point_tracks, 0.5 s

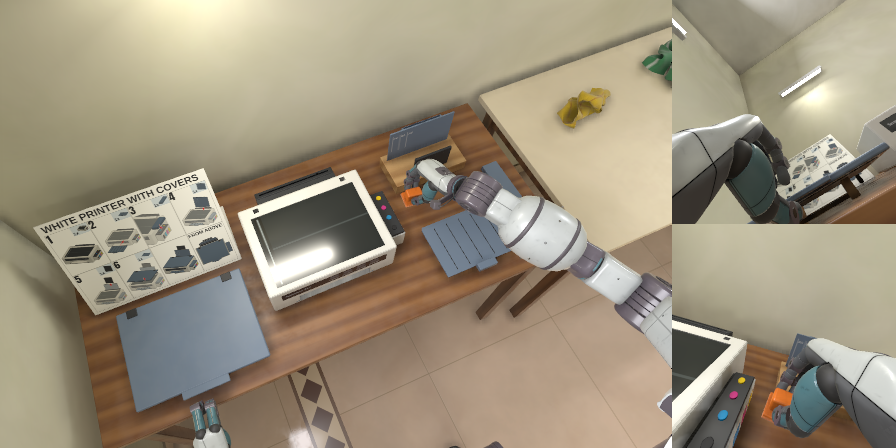R 218 -89 1315, -30 38 88, -25 -92 31, 22, tips 22 35 153, 30 78 154, 6 78 154. L -310 417 1114, -37 -67 65, 12 66 74, 16, tips 21 -9 153, 29 -44 130, 7 -47 128. Base. Camera 1251, -1 -46 -89
0: (433.4, 170.8, 1.210)
1: (415.0, 198.0, 1.308)
2: (410.5, 184.6, 1.322)
3: (0.022, 0.035, 0.153)
4: (0.030, 0.078, 0.154)
5: (0.006, 0.078, 0.154)
10: (214.8, 448.0, 1.036)
11: (207.0, 401.4, 1.127)
12: (202.1, 395.8, 1.101)
13: (0.021, -0.009, 0.153)
14: (0.029, -0.044, 0.130)
15: (0.007, -0.047, 0.128)
base: (0.000, 0.000, 0.000)

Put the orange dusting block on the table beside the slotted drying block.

0: (434.3, 178.5, 1.288)
1: (417.5, 201.4, 1.390)
2: (414.4, 193.1, 1.399)
3: (0.026, 0.067, 0.142)
4: (0.030, 0.058, 0.147)
5: (0.006, 0.069, 0.151)
10: (214.8, 448.1, 1.036)
11: (207.0, 401.5, 1.127)
12: (202.1, 395.8, 1.101)
